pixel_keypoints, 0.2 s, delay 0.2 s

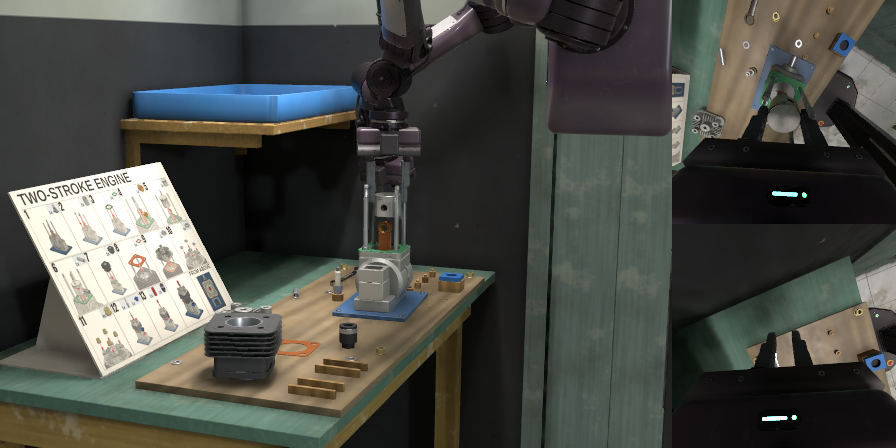R 122 -26 2110, 18 90 39, 78 11 -61, 22. L 93 -51 1803, 0 99 17, 100 0 0, 46. Base. Camera 475, 0 -98 -17

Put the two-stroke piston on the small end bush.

R547401500 L551360501567460501534460501 B500500500
